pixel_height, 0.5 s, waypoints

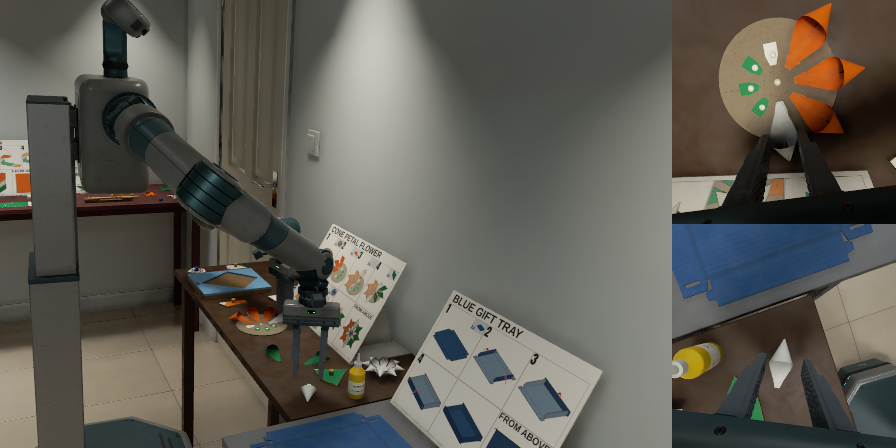R -19 699 1316, 0 99 -12, -100 0 0, 47. L -106 738 1733, 4 100 -8, -50 9 86, 35. Camera 758, 2 25 97, 100 -7 0

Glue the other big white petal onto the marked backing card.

R307371059500499500500 L284314021500500500515
